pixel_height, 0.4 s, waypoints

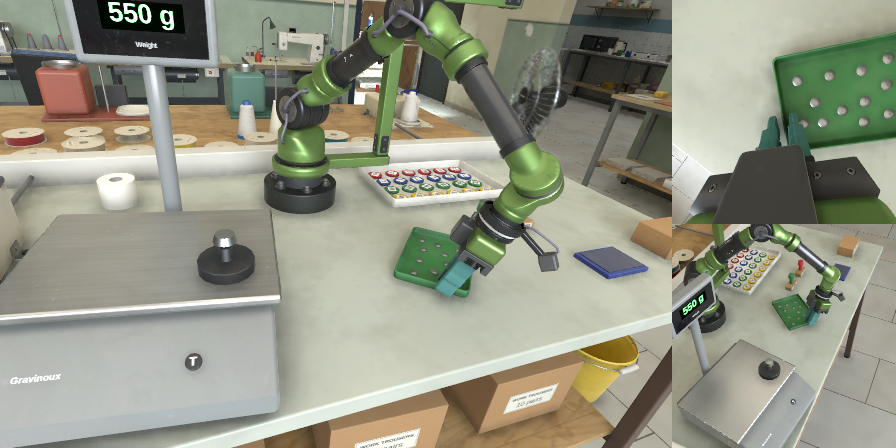R 215 390 521, -33 94 12, 36 0 93, 16. Camera 412, 4 49 87, 100 -7 0

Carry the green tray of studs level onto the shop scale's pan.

R446281022500501500484
